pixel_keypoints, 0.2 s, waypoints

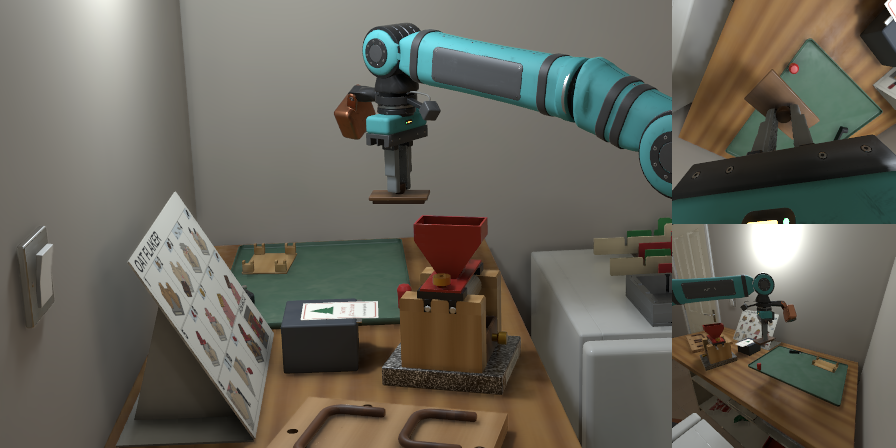R 106 -68 1886, 5 97 25, -64 22 -74, 19. Base. Camera 616, -5 -97 -25

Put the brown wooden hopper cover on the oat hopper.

R573318462581425460570430464 B500500500
